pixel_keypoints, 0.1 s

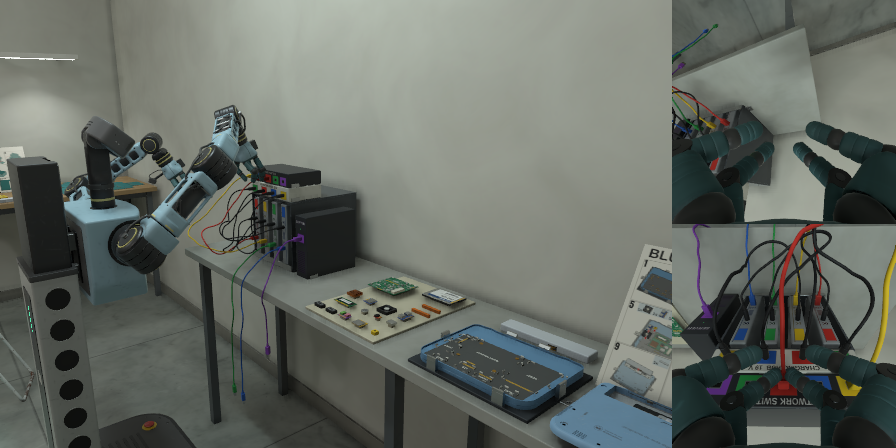R -263 -141 1709, 31 84 44, -62 -17 77, 36, tips 19 -26 111, 19 26 111, -19 8 128, -19 -9 128. L -539 -114 1930, 51 78 36, -31 -22 92, 37, tips 19 27 111, 19 -26 111, -19 -19 131, -19 18 131. Base. Camera 1324, -1 -97 -24

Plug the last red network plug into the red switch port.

R405385499424436497414433501t500500500i500500500m500482490r500519490 L335414502355451504355456499t500500500i500499501m500500500r500500500 B500500500
